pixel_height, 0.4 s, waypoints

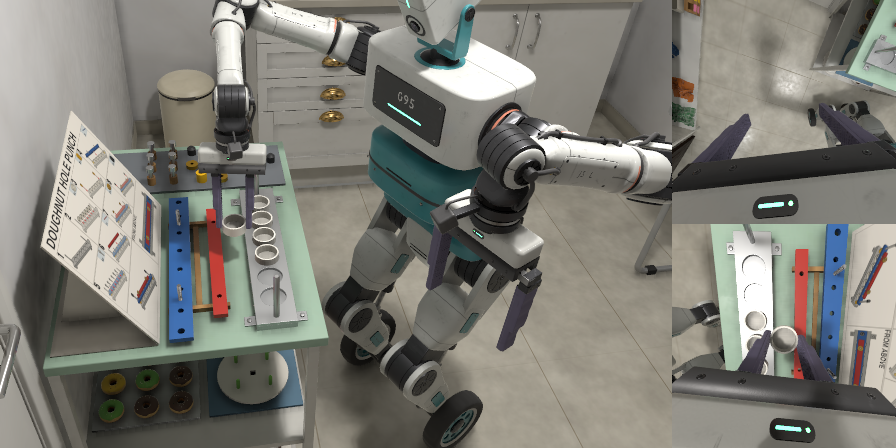R -160 873 1050, 0 99 -17, -100 -1 -4, 49. L 227 672 637, 0 100 0, -61 0 79, 128. Base. Camera 972, 4 64 77, 100 -6 0

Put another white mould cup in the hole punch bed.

R262244090500500499497 L468308300500500500500 B500500500
